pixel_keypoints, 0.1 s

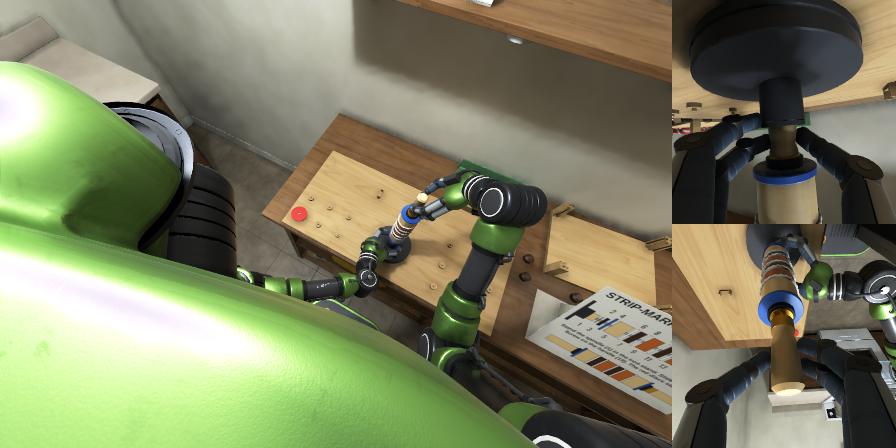R 220 -57 644, -49 15 86, -42 82 -38, 25, tips 0 -21 145, 12 21 147, -12 21 147. L 211 55 904, 72 -28 63, -49 -85 19, 25, tips 0 19 144, 12 -28 146, -12 -18 146. Base. Camera 931, 0 -40 -91

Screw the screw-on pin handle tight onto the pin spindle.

R628430519583457493584471503t500503500i500497500m500497500 L536538500554515498559526501t500475489i500523493m500526487 B500500500
